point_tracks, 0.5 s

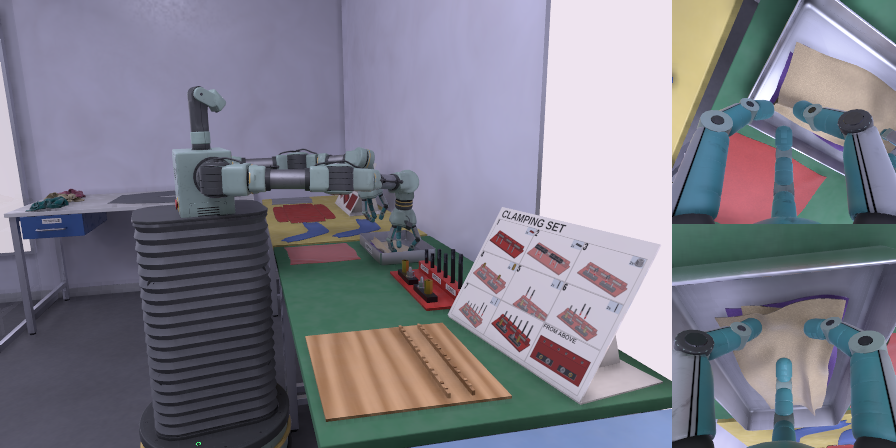R 230 84 1749, -2 94 34, -91 -16 39, 45, tips 0 -32 147, 26 15 146, -26 15 146. L 155 -28 1922, 23 90 37, 93 -9 -36, 22, tips 0 19 146, 17 -10 147, -16 -9 147. Base. Camera 486, -3 -98 -20
0: (402.2, 214.7, 1.708)
1: (409.1, 248.4, 1.737)
2: (391.3, 245.1, 1.762)
3: (0.000, -0.032, 0.147)
4: (0.026, 0.015, 0.146)
5: (-0.026, 0.015, 0.146)
10: (368.4, 187.2, 1.877)
11: (380.1, 215.3, 1.914)
12: (369.7, 216.4, 1.929)
13: (0.000, 0.019, 0.146)
14: (0.017, -0.010, 0.147)
15: (-0.016, -0.009, 0.147)
base: (0.000, 0.000, 0.000)

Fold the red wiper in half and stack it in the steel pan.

0: (402.3, 210.7, 1.706)
1: (412.2, 245.1, 1.730)
2: (388.3, 240.8, 1.764)
3: (0.000, -0.042, 0.146)
4: (0.036, 0.021, 0.146)
5: (-0.036, 0.021, 0.146)
10: (368.4, 187.2, 1.878)
11: (380.1, 215.3, 1.914)
12: (369.7, 216.4, 1.930)
14: (0.017, -0.011, 0.147)
base: (0.000, 0.000, 0.001)
